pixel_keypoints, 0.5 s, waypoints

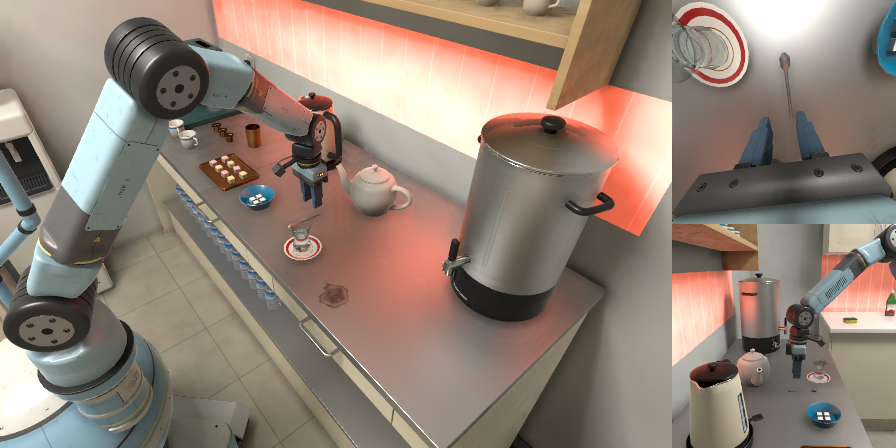R -67 -70 1169, 4 76 65, -66 -47 59, 34. Camera 1608, -1 -78 -63

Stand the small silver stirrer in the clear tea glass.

R474406509482467506470455506
